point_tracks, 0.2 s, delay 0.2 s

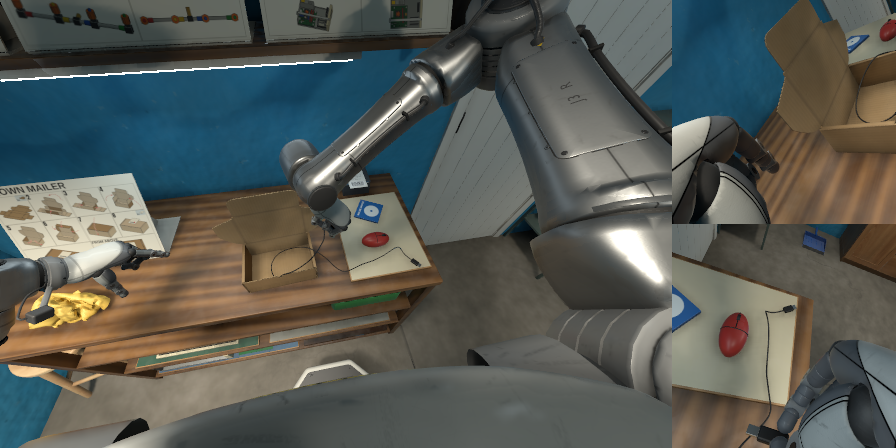R -31 9 613, -36 45 82, 91 36 20, 0, tips 18 41 123, 19 63 124, 7 49 67, -11 46 60. L -486 126 572, 7 51 86, -50 76 -41, 73, tips 9 10 133, 16 -112 134, 6 -47 80, -11 -43 71. Base. Head -10 52. Camera 1542, 0 -61 -79
0: (339.9, 203.3, 0.514)
1: (320.1, 224.9, 0.611)
2: (326.9, 227.4, 0.615)
3: (0.018, 0.041, 0.123)
4: (0.019, 0.063, 0.124)
5: (0.007, 0.049, 0.067)
6: (-0.011, 0.046, 0.060)
10: (98.7, 254.0, 0.469)
11: (128.5, 288.5, 0.553)
12: (159.4, 257.3, 0.591)
13: (0.009, 0.010, 0.133)
14: (0.016, -0.112, 0.134)
15: (0.006, -0.047, 0.080)
16: (-0.011, -0.043, 0.071)
base: (0.000, 0.000, 0.000)
head: (-0.171, 0.909)

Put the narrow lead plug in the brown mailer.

0: (332.1, 198.0, 0.521)
1: (313.1, 220.3, 0.616)
2: (319.9, 222.3, 0.621)
3: (0.017, 0.053, 0.118)
4: (0.021, 0.051, 0.118)
5: (0.007, 0.048, 0.068)
10: (98.8, 254.0, 0.469)
11: (128.5, 288.4, 0.553)
12: (159.4, 257.3, 0.591)
14: (0.016, -0.112, 0.135)
